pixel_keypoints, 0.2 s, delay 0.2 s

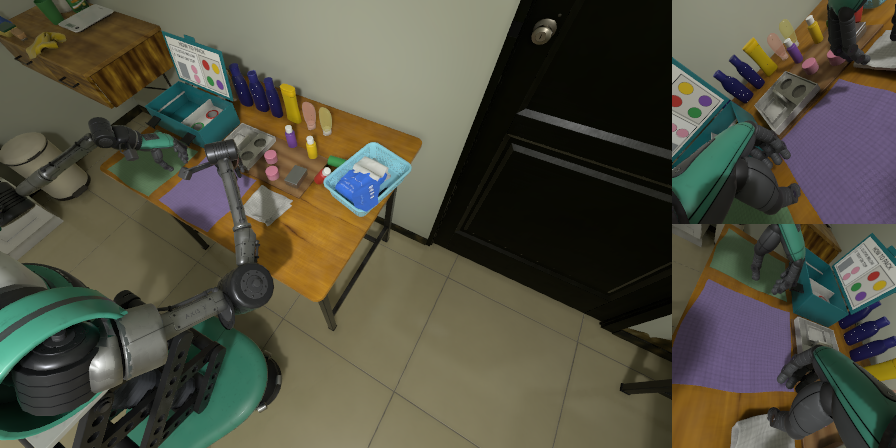R -313 -123 947, 12 57 81, -51 -67 55, 33, tips 15 22 124, 21 70 125, 4 71 125, -12 71 122, -28 73 110. L -520 -198 1013, 6 51 86, -72 62 -31, 34, tips 15 -22 125, 21 -71 125, 4 -71 125, -12 -71 122, -28 -73 109. Base. Camera 1528, -7 -51 -86

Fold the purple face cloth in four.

R379397500398451498393430504t500499500i500501500m500500500r500501500l499500500 L323370509334418507351403510t500501500i500499500m500500500r500499500l500499500 B500500500
